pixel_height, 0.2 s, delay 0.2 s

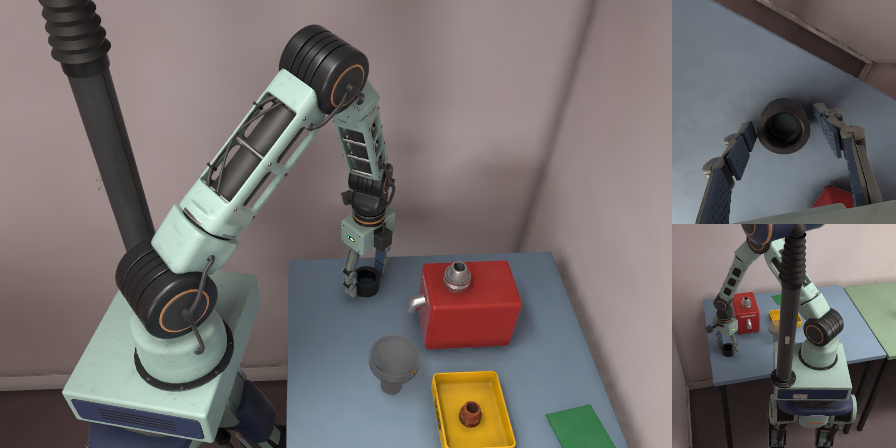R 64 1020 884, 0 100 0, 72 0 69, 76. Base. Camera 1049, 0 70 72, 100 0 0

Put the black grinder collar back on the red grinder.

R365276030500500500460 B500500500
